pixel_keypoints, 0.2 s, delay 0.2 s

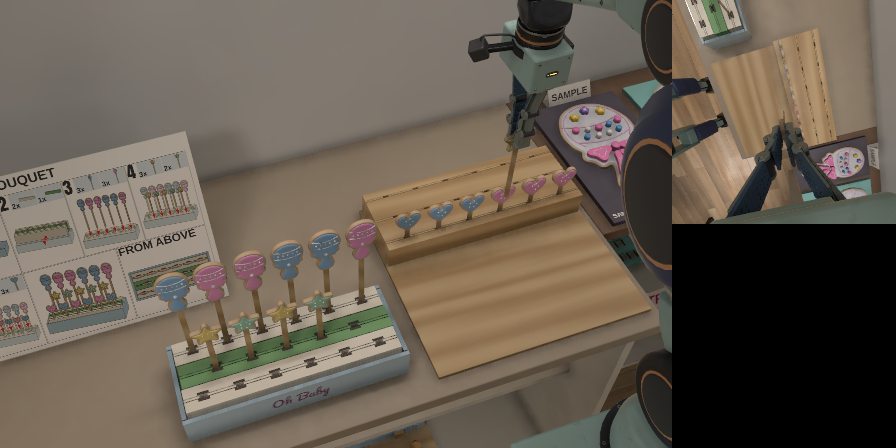R 283 -140 1174, 4 64 77, -32 -72 62, 8. Base. Camera 1095, -3 -65 -76

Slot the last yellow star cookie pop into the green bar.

R655334459649433463642417461 B500500500
